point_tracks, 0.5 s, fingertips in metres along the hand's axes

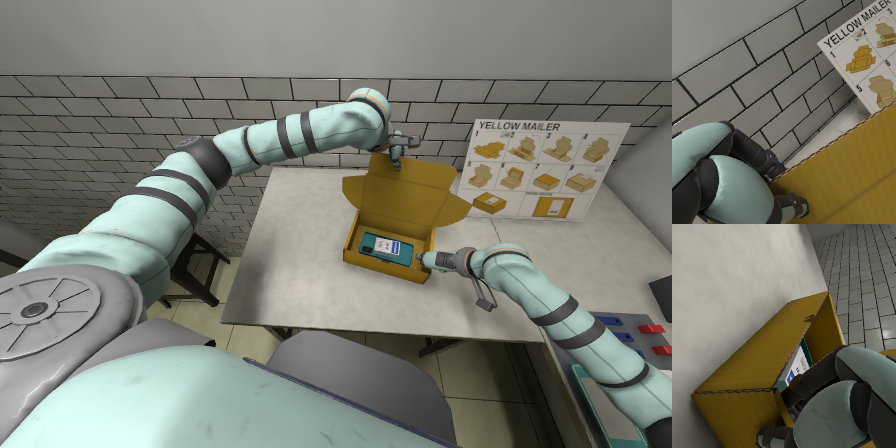R 246 106 600, 15 22 96, -95 -25 21, 3, tips 13 28 104, 18 44 106, 4 45 104. L 150 -140 537, 36 60 71, -33 80 -51, 0, tips 13 -34 104, 18 -43 105, 1 -43 104. Base. Head 18 51. Camera 1459, -1 -60 -80
0: (440.3, 260.0, 0.484)
1: (431.2, 264.0, 0.597)
2: (422.2, 261.5, 0.602)
3 thumb: (0.013, 0.028, 0.104)
4 index: (0.018, 0.044, 0.106)
5 middle: (0.004, 0.045, 0.104)
10: (388.2, 117.3, 0.451)
11: (396.7, 167.2, 0.532)
12: (398.3, 161.7, 0.542)
13 thumb: (0.013, -0.034, 0.104)
14 index: (0.018, -0.043, 0.105)
15 middle: (0.001, -0.043, 0.104)
base: (0.000, 0.000, 0.000)
head: (0.321, 0.888)

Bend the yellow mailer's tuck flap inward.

0: (440.0, 260.1, 0.485)
1: (430.5, 263.9, 0.598)
2: (422.8, 261.7, 0.602)
3 thumb: (0.018, 0.063, 0.085)
4 index: (0.016, 0.019, 0.091)
5 middle: (0.004, 0.034, 0.098)
10: (382.2, 134.2, 0.434)
11: (395.6, 170.5, 0.531)
12: (397.6, 163.1, 0.535)
13 thumb: (0.018, -0.066, 0.084)
14 index: (0.015, -0.019, 0.091)
15 middle: (0.005, -0.031, 0.098)
head: (0.320, 0.887)
